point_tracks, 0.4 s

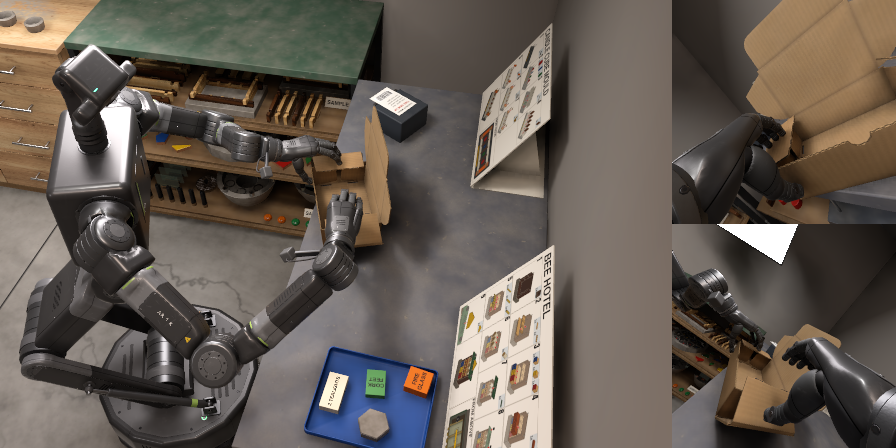R 7 -9 1480, 8 5 100, 7 -100 4, 78, tips 15 0 125, 21 93 125, 4 93 125, -12 94 122, -27 95 107. L -33 -142 1712, 53 50 68, -81 55 21, 79, tips 14 0 124, 21 -94 125, 4 -95 125, -12 -86 122, -26 -84 111. Base. Camera 1250, -2 -66 -75
0: (333.9, 216.0, 1.361)
1: (336.6, 240.4, 1.478)
2: (339.8, 197.6, 1.482)
3: (0.015, 0.000, 0.125)
4: (0.021, 0.093, 0.125)
5: (0.004, 0.093, 0.125)
6: (-0.012, 0.094, 0.122)
7: (-0.027, 0.095, 0.107)
10: (296.7, 142.7, 1.630)
11: (307.5, 180.0, 1.723)
12: (337.5, 158.7, 1.701)
13: (0.014, 0.000, 0.124)
14: (0.021, -0.094, 0.125)
15: (0.004, -0.095, 0.125)
16: (-0.012, -0.086, 0.122)
17: (-0.026, -0.084, 0.111)
base: (0.000, 0.000, 0.000)

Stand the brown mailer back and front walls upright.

0: (336.4, 239.4, 1.413)
1: (337.9, 256.5, 1.535)
2: (337.8, 215.0, 1.531)
7: (-0.027, 0.094, 0.107)
10: (298.0, 144.3, 1.634)
11: (310.0, 180.1, 1.725)
12: (335.7, 162.5, 1.709)
13: (0.015, -0.002, 0.125)
14: (0.021, -0.091, 0.125)
15: (0.004, -0.090, 0.125)
16: (-0.012, -0.087, 0.122)
17: (-0.027, -0.087, 0.109)
